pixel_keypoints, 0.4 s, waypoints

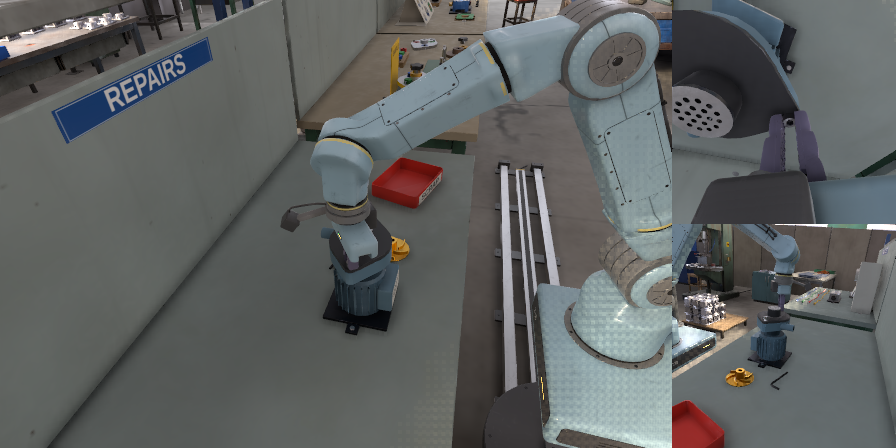R 23 54 696, 5 80 60, 29 56 -78, 10. Camera 648, -6 -79 -61

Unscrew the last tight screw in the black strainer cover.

R507459500505545490516550512
